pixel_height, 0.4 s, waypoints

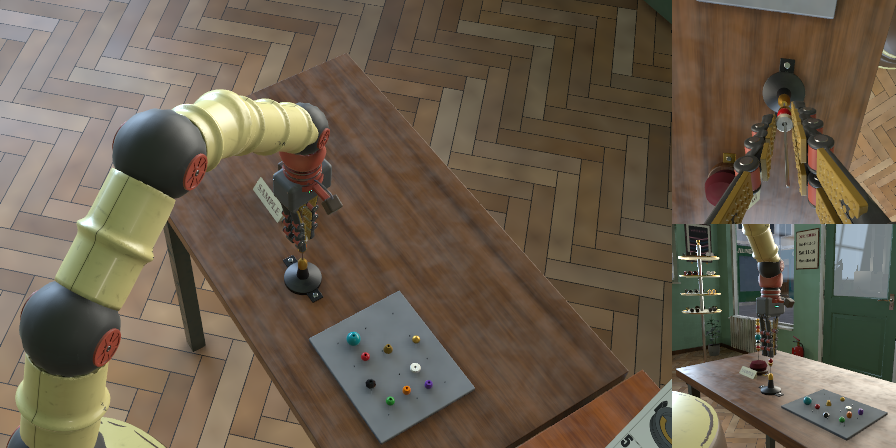R -35 1454 1047, -1 100 -1, -75 -1 -66, 16. Camera 1602, 1 81 59, 100 -2 0

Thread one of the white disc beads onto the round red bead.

R302235138500499500516
